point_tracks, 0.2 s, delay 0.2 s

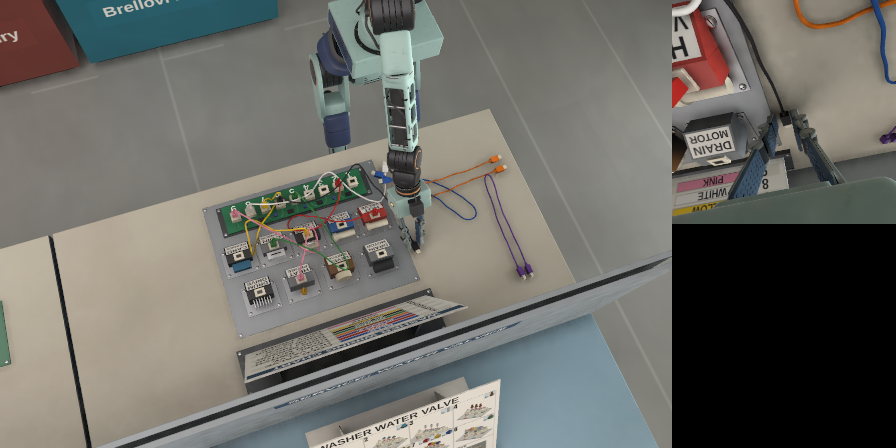R 208 41 1628, 16 71 69, 92 -37 17, 24. Base. Camera 1550, 3 -37 -93
0: (409.0, 205.8, 1.545)
1: (405.0, 241.2, 1.624)
2: (419.6, 235.1, 1.631)
base: (0.000, 0.000, 0.000)

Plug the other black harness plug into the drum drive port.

0: (409.5, 205.5, 1.545)
1: (409.5, 239.3, 1.626)
2: (416.1, 236.5, 1.630)
